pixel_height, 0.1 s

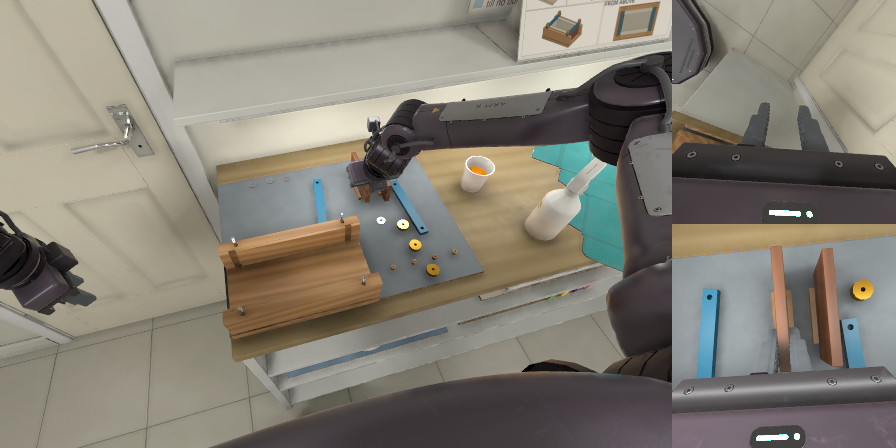R 72 592 560, -13 87 48, 96 0 26, 11. L -428 510 232, -5 98 17, -72 -15 68, 32. Base. Head -16 54. Camera 659, 0 81 59, 100 0 0

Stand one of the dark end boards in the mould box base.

R364179072500500500489 L078289150
